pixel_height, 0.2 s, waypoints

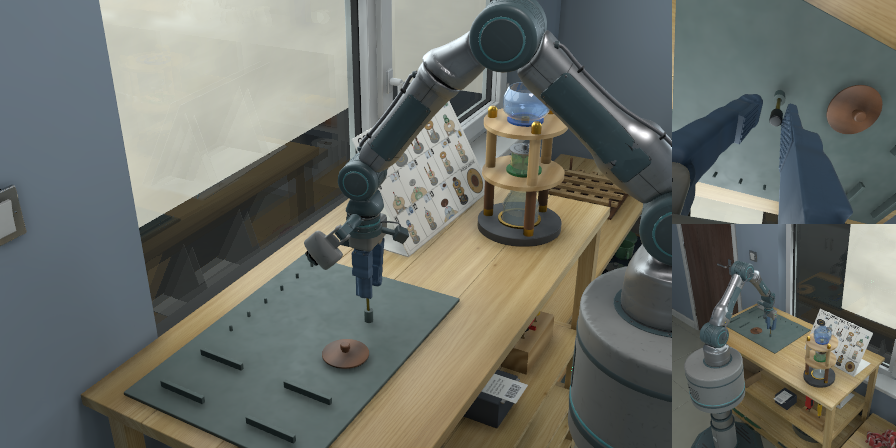R 21 861 1368, -1 100 0, -46 0 -89, 26. Base. Camera 946, -2 46 89, 100 4 0

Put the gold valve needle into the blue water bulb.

R364289085500500500483 B500500500
